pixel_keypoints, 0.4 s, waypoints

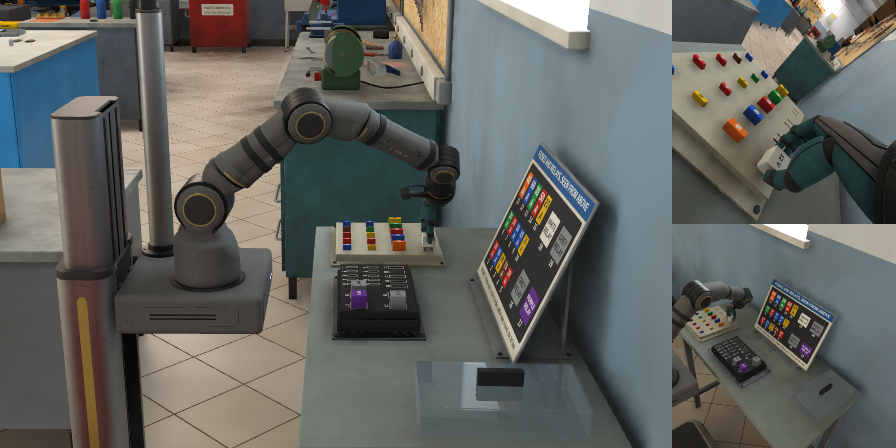R 205 25 1989, -1 95 31, 0 -31 95, 26, tips 13 19 104, 20 58 105, 5 57 106. Base. Camera 681, 1 -95 -31

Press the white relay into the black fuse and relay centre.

R586432454584518459583511452t501512497i500492499m500494498 B501501500
